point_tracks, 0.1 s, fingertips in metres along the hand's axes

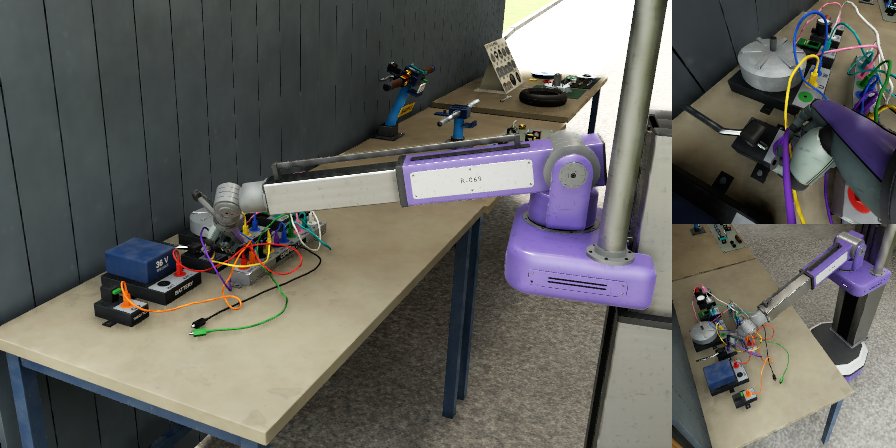R -329 77 1883, -53 78 33, 38 -12 92, 0, tips 19 36 105, 19 58 103, 7 32 70, -8 29 63, -17 31 56. Base. Camera 805, 1 -93 -37
0: (231.1, 216.4, 1.844)
1: (206.5, 253.1, 1.874)
2: (210.7, 251.8, 1.892)
3 thumb: (0.019, 0.036, 0.105)
4 index: (0.019, 0.058, 0.103)
5 middle: (0.007, 0.032, 0.070)
6 ring: (-0.008, 0.029, 0.063)
7 little: (-0.017, 0.031, 0.056)
base: (0.000, 0.000, 0.000)

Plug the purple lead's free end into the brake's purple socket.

0: (231.4, 217.3, 1.844)
1: (206.7, 254.1, 1.874)
2: (210.9, 252.8, 1.893)
3 thumb: (0.019, 0.050, 0.094)
4 index: (0.021, 0.048, 0.095)
5 middle: (0.007, 0.033, 0.074)
6 ring: (-0.009, 0.029, 0.068)
7 little: (-0.017, 0.031, 0.061)
